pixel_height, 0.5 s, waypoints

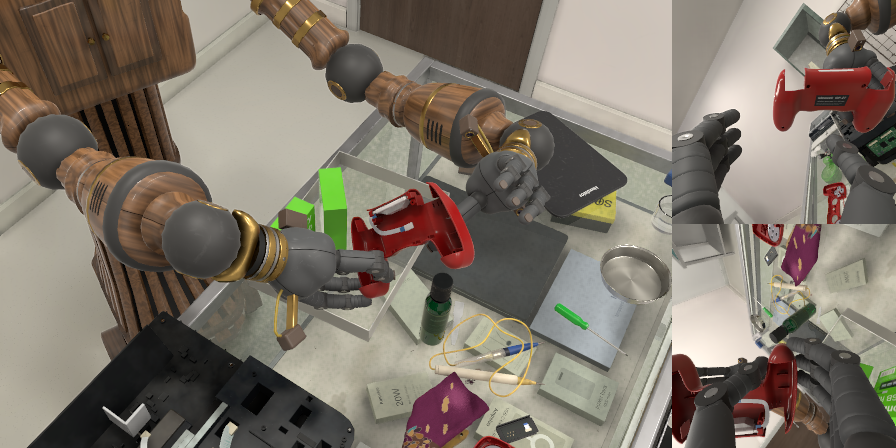R 36 669 458, 73 64 24, -69 70 20, 26, tips 0 -25 144, 23 12 145, 0 19 147, -23 19 146. L 160 602 494, -47 -30 -83, -64 77 8, 99, tips 0 59 145, 23 -57 147, 0 -57 147, -23 -58 147. Camera 868, 0 78 63, 100 0 0

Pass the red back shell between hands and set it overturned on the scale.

R366278198500500500485t500510497i500500500m500492498r500494498 L471223269500500500476t500486500i500512500m500512500r500512500
